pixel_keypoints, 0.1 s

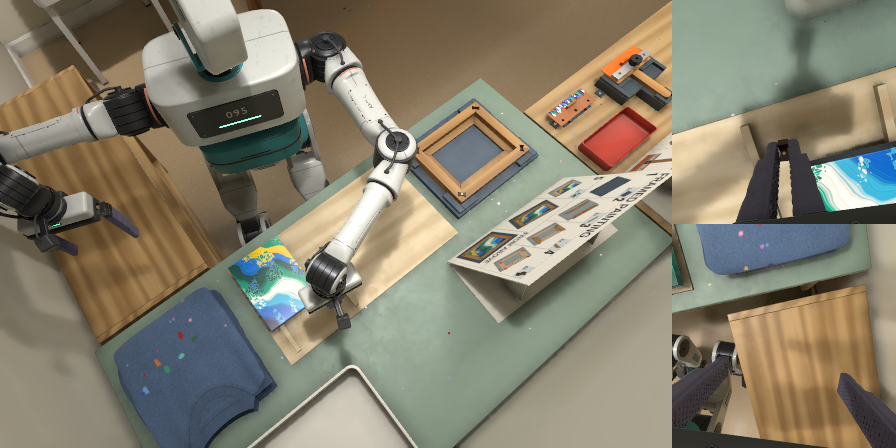R -523 36 900, 5 37 93, -96 29 -6, 128. L -5 187 973, 5 37 93, -87 47 -14, 12. Base. Camera 1027, -5 -37 -93

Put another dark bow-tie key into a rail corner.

R232492500 L502579461500601466508595465 B500500500
